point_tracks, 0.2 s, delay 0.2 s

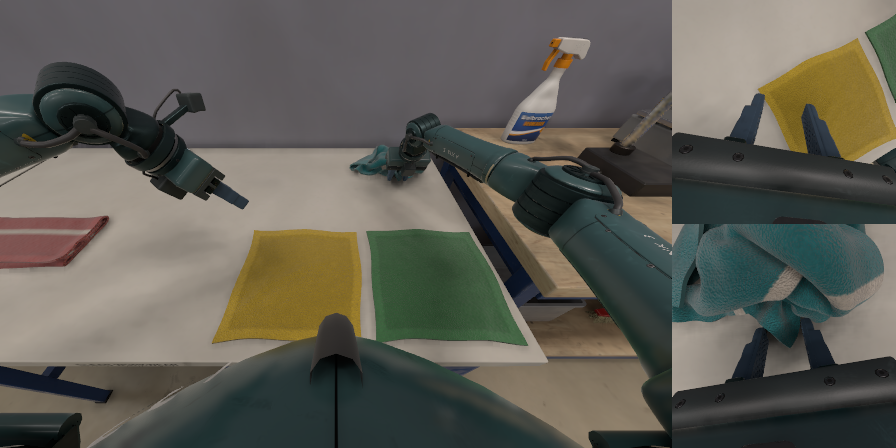R 197 -152 716, -2 31 95, 100 1 2, 39. L -193 -53 416, 32 34 89, 76 46 -45, 44. Base. Head 0 46. Camera 1246, 0 -70 -72
0: (409.1, 152.7, 0.602)
1: (387.3, 175.3, 0.715)
2: (405.7, 175.6, 0.716)
10: (167.5, 155.9, 0.310)
11: (240.9, 202.0, 0.402)
12: (221.6, 187.9, 0.431)
base: (0.000, 0.000, 0.000)
head: (0.001, 0.798)

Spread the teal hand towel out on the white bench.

0: (409.0, 152.5, 0.602)
1: (388.1, 175.2, 0.716)
2: (404.9, 175.4, 0.717)
10: (167.5, 155.9, 0.310)
11: (240.9, 202.0, 0.402)
12: (221.6, 188.0, 0.431)
head: (-0.001, 0.798)
